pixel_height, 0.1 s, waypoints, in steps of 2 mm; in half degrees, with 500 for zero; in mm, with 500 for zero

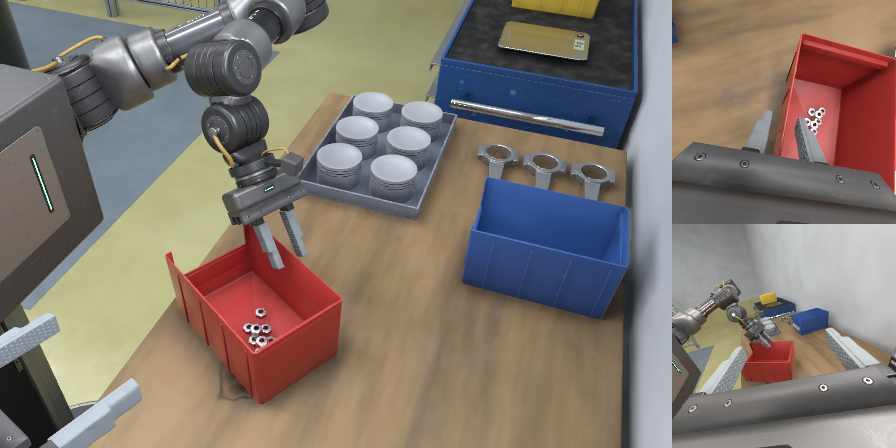R -208 441 324, 63 7 78, 78 -6 -62, 110. L -60 656 680, 36 83 -43, -77 0 -64, 33. Camera 1671, 1 66 75, 100 -2 0

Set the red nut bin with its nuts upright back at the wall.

R080360615 L287256505499500500500
